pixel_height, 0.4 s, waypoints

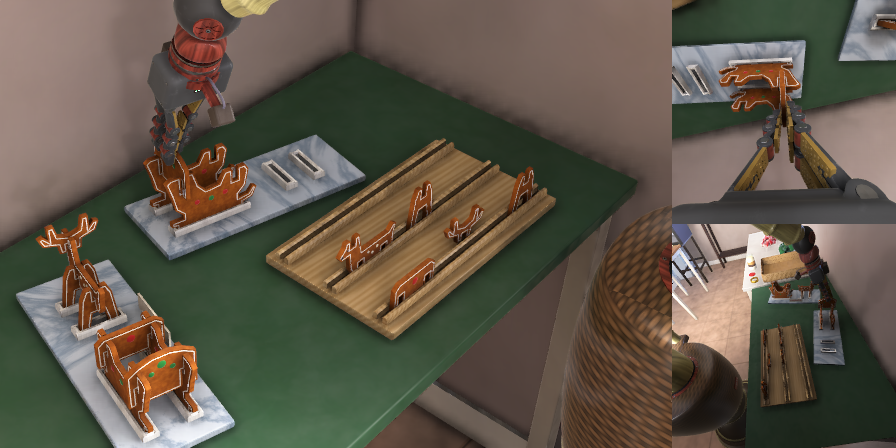R -190 854 1227, -25 92 31, -80 -2 -60, 6. Camera 997, 2 63 78, 100 -4 0

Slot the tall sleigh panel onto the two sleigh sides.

R170153125500500500501
